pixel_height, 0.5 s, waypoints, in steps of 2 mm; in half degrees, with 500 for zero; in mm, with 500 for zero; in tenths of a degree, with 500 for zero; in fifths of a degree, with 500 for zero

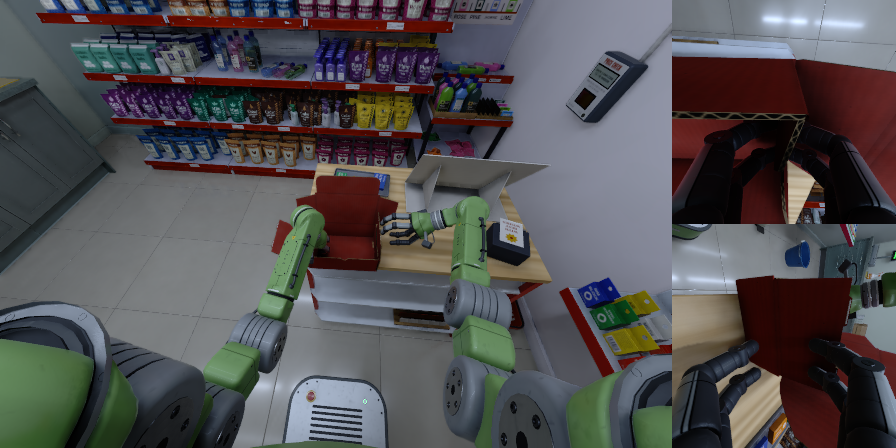R 180 650 472, -81 58 12, -58 -82 3, 55, tips 18 -35 146, 18 36 146, -18 36 147, -18 -36 147. L -75 742 474, 2 96 28, -100 0 6, 0, tips 18 2 143, 18 -13 143, -18 -7 141, -18 8 141. Base. Head 5 52. Camera 1622, 0 79 62, 100 0 0

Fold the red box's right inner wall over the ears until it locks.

R381234483495495482501t500500500i500501501m500500500r500500500 L315246440500500500500t500495497i500506498m500504498r500494497 B500500500
